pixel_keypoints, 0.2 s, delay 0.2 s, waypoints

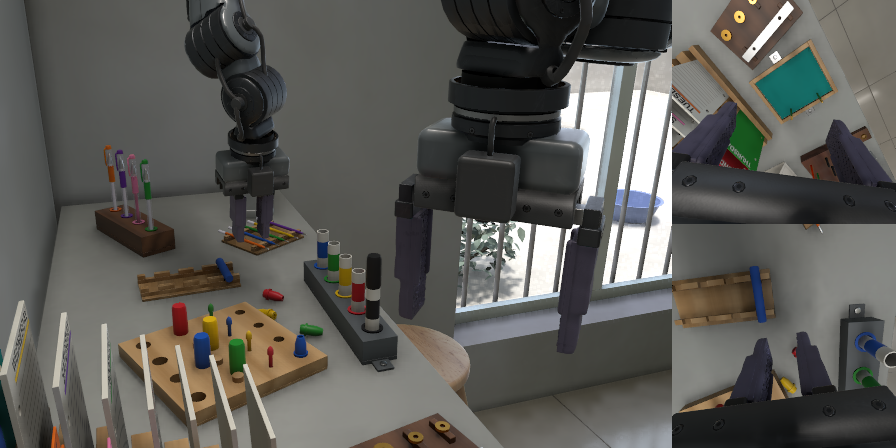R -127 8 973, -9 87 49, 90 -14 40, 28. L 101 58 436, -1 94 34, 90 15 -40, 94. Base. Camera 442, 1 -94 -34

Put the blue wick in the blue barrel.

R402441486380529515411523513 L666364500 B500499500
